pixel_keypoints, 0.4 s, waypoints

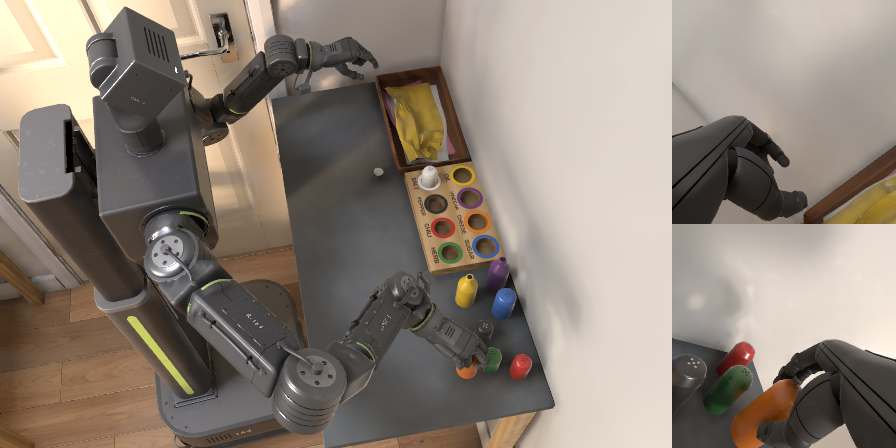R 251 250 1262, 35 63 69, 78 22 -59, 35, tips 13 12 105, 20 58 105, 5 61 105, -8 34 48, -18 34 44. L 70 -345 1515, 65 29 70, -73 47 49, 17, tips 12 -19 105, 13 -61 106, 5 -36 62, -8 -34 55, -18 -33 50. Base. Camera 1311, -6 -52 -85

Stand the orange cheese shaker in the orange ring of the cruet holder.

R600583495608630494628635504t501520496i499491498m500491498r500501499l500501499 L495233500523278501537262499t500500500i500499501m500500499r500500499l500500499 B500500500
